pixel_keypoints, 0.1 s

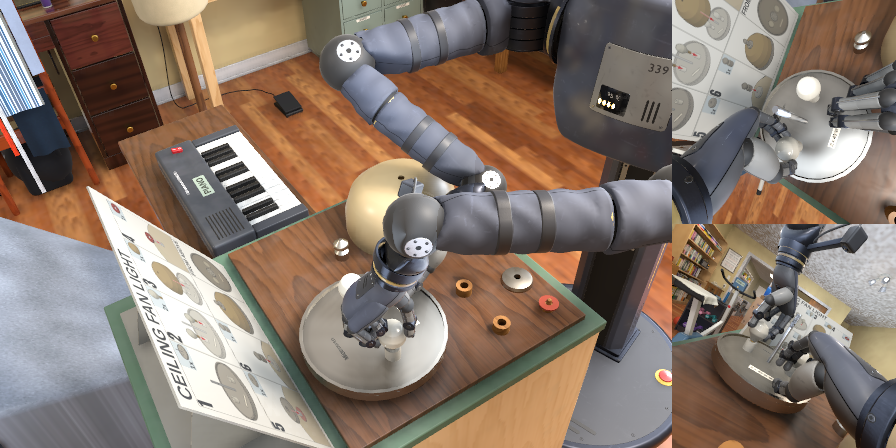R 102 104 935, -41 90 17, -66 -16 -73, 19, tips 15 30 124, 23 64 125, 6 64 125, -10 40 66, -21 39 60. L 77 151 842, 41 70 59, 90 -22 -37, 34, tips 14 -22 124, 23 -72 126, 6 -71 126, -10 -42 56, -22 -42 51. Camera 778, -9 -73 -67

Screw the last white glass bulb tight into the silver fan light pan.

R597502506574607516552603499t497478502i500500501m500500501r500500500l500500500 L521570509566659502541660502t500495500i500505499m500504499r500500500l501501500
